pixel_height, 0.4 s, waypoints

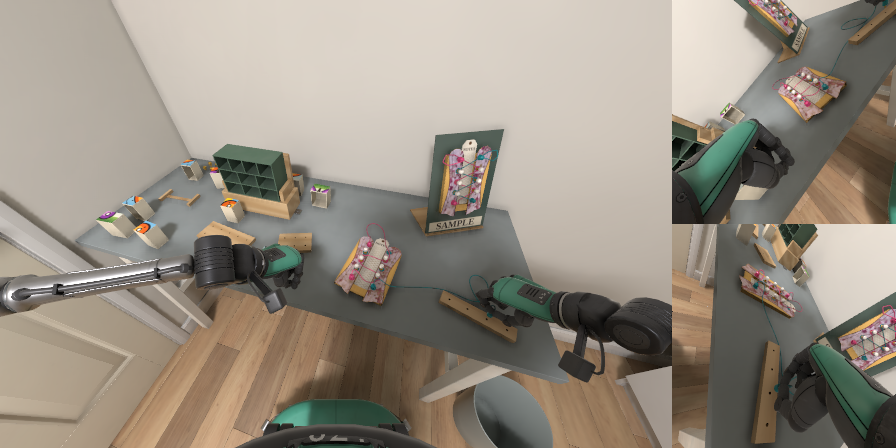R 345 496 204, 6 99 10, -59 -5 81, 0, tips 18 39 106, 19 50 107, 7 45 63, -10 43 56, -22 42 51. L -101 467 257, 0 100 0, -60 -1 -80, 0, tips 10 -46 121, 21 -48 124, 6 -44 69, -10 -41 61, -21 -40 55. Base. Head 0 41. Camera 538, 0 72 69, 100 0 0

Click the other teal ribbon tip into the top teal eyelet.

R457303051500475500500t500507497i501494497m500500500r500500500l500500500 L291283071500500500501t503501500i500499500m500500500r500500500l501499500 B500500500
